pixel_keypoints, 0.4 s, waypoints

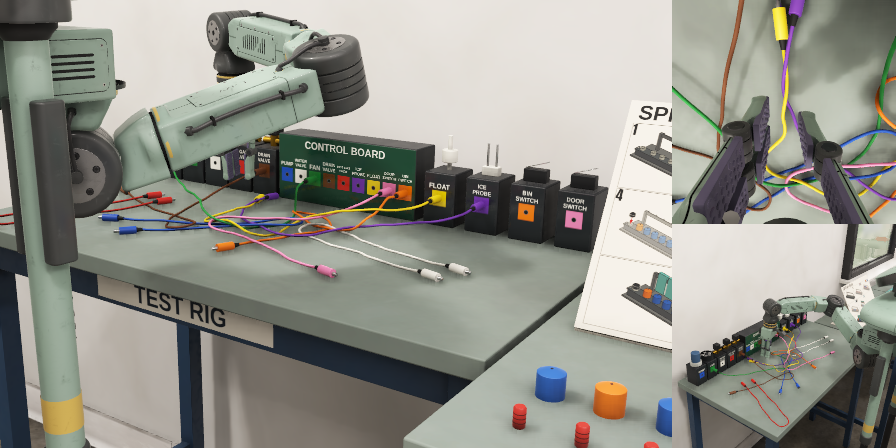R -174 -102 1550, 2 94 34, 93 11 -36, 24. Base. Camera 394, 1 -96 -26

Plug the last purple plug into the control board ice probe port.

R398319499392415498413418498 B500500500
